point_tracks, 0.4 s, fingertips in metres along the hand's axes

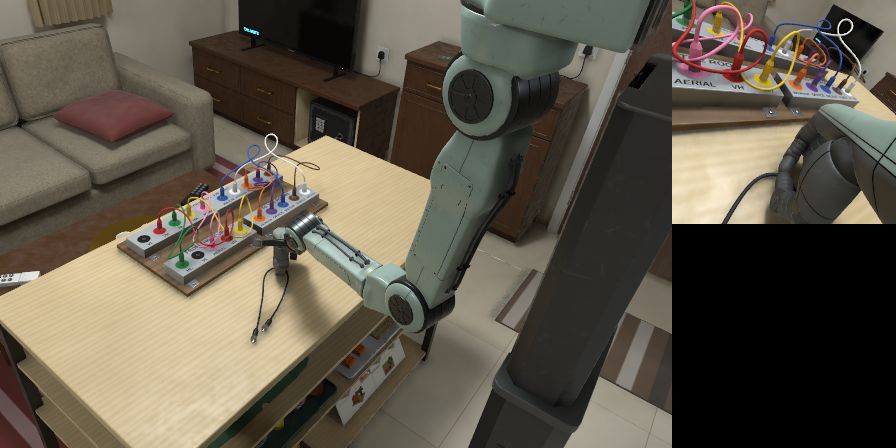R -154 116 1417, -22 78 59, -12 -62 77, 0, tips 22 45 129, 25 62 131, 8 53 80, -13 50 71. Base. Camera 931, 9 -81 -58
0: (284.3, 232.1, 1.346)
1: (276.8, 269.4, 1.409)
2: (276.5, 264.3, 1.424)
3 thumb: (0.022, 0.045, 0.129)
4 index: (0.025, 0.062, 0.131)
5 middle: (0.008, 0.053, 0.080)
6 ring: (-0.013, 0.050, 0.071)
base: (0.000, 0.000, 0.000)

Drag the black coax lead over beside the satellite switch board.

0: (283.8, 229.1, 1.356)
1: (277.2, 267.4, 1.416)
2: (274.8, 262.5, 1.430)
3 thumb: (0.023, 0.051, 0.126)
4 index: (0.027, 0.054, 0.126)
5 middle: (0.008, 0.054, 0.076)
6 ring: (-0.013, 0.051, 0.068)
